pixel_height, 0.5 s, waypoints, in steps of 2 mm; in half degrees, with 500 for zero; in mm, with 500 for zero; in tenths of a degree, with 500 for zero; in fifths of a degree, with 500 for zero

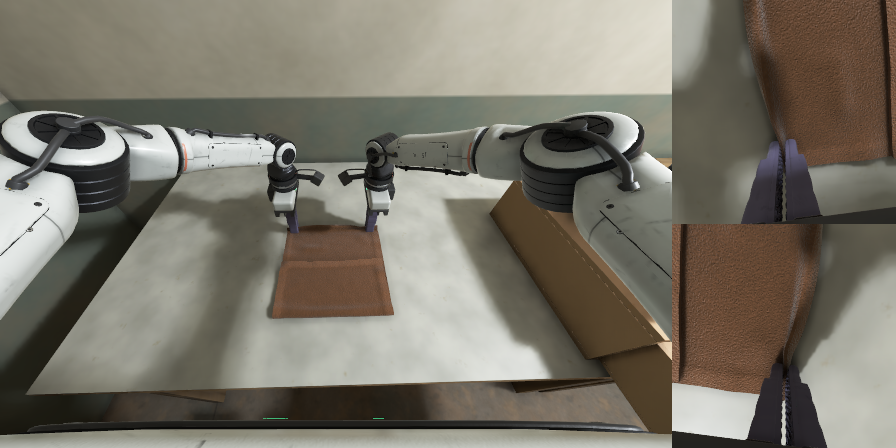R 102 517 445, 0 100 2, -3 -2 100, 5. L -126 517 439, 0 100 1, 2 1 -100, 5. Base. Head 0 49. Camera 1335, 0 75 66, 100 0 0

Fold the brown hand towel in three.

R370219429500500500495 L291220429510500500495 B500500500 E500499
